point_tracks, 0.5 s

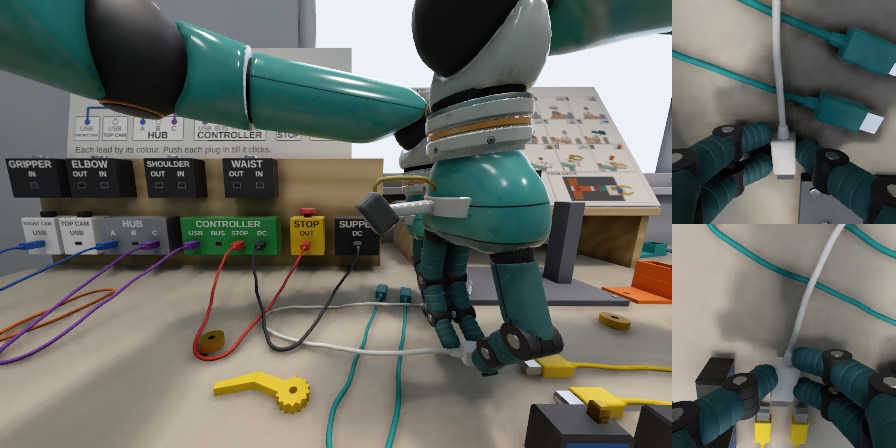R 111 96 181, 11 98 19, -13 -18 98, 8, tips 0 -12 144, 12 13 146, -12 13 146. L 134 104 313, 11 98 13, 5 -14 99, 14, tips 0 16 146, 12 -16 147, -12 -15 146. Base. Head 0 9. Camera 171, 0 -99 -16
0: (472.9, 193.7, 0.158)
1: (486.2, 355.6, 0.167)
2: (460.7, 331.2, 0.194)
3: (0.000, -0.012, 0.144)
4: (0.012, 0.013, 0.146)
5: (-0.012, 0.013, 0.146)
10: (426.4, 212.2, 0.296)
11: (426.8, 292.0, 0.329)
12: (436.0, 303.5, 0.296)
13: (0.000, 0.016, 0.146)
14: (0.012, -0.016, 0.147)
15: (-0.012, -0.015, 0.146)
base: (0.000, 0.000, 0.000)
head: (0.001, 0.161)

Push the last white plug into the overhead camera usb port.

0: (472.7, 193.7, 0.158)
1: (481.8, 351.3, 0.171)
2: (463.7, 334.0, 0.191)
3: (0.000, 0.006, 0.135)
4: (0.012, -0.001, 0.140)
5: (-0.012, -0.003, 0.139)
10: (426.1, 213.2, 0.297)
11: (428.2, 294.7, 0.324)
12: (433.5, 301.5, 0.304)
13: (0.000, -0.010, 0.132)
14: (0.012, 0.005, 0.138)
15: (-0.012, 0.005, 0.138)
